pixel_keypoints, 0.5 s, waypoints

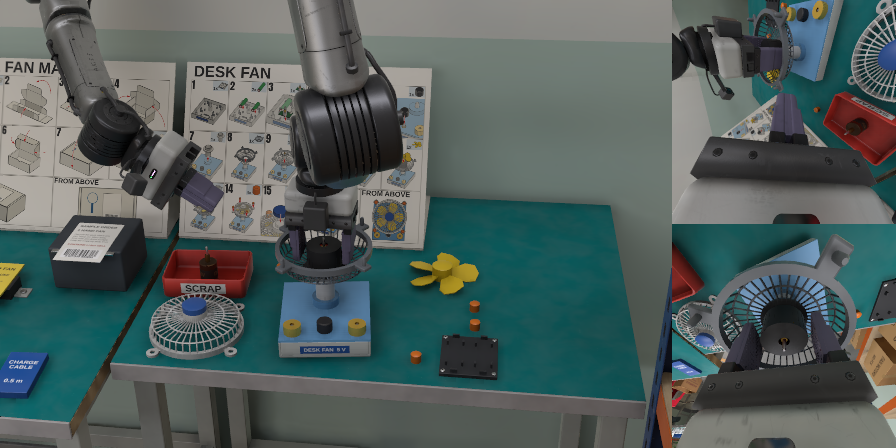R -18 36 1452, 3 87 50, 98 7 -18, 61. L -180 -37 1457, 83 55 9, -51 68 53, 0. Base. Camera 873, -3 -87 -49

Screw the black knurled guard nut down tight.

R484425500471554475503518525 L305392500 B500500500
